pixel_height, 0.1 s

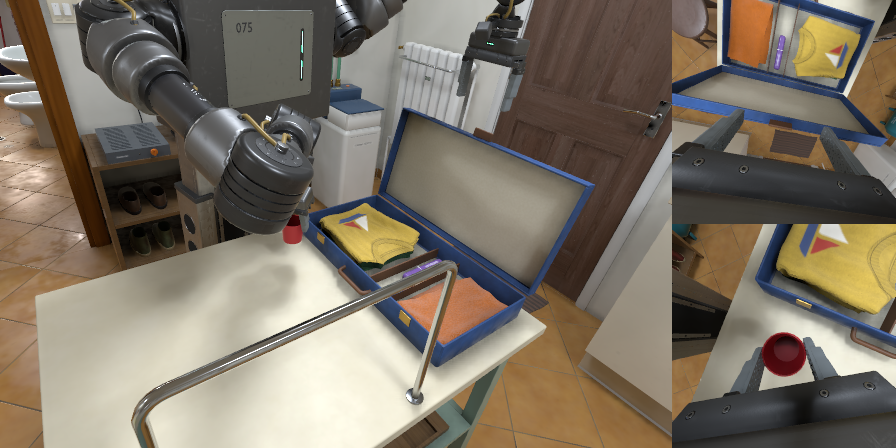R -66 502 770, 13 93 35, 94 0 -34, 53. L 330 202 846, 0 100 0, -56 0 83, 106. Base. Camera 624, 4 54 84, 100 -7 0

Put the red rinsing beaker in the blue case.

R304222134500508500497 L482097422 B500500500
